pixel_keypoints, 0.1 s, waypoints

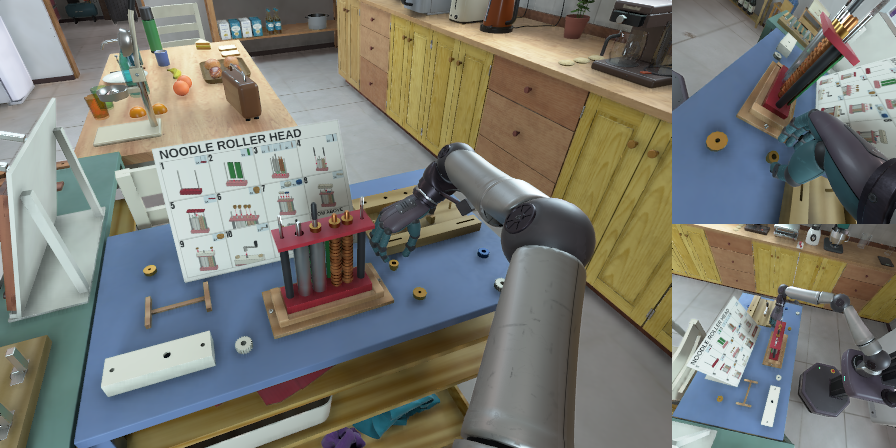R 132 66 882, -2 80 60, -97 14 -21, 34, tips 15 22 125, 21 71 125, 4 72 125, -12 72 122, -28 74 110. Base. Camera 645, -3 -79 -61

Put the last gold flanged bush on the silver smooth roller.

R564478503570541504545547502t500500500i500500500m500500500r499501500l500500500 B500501500
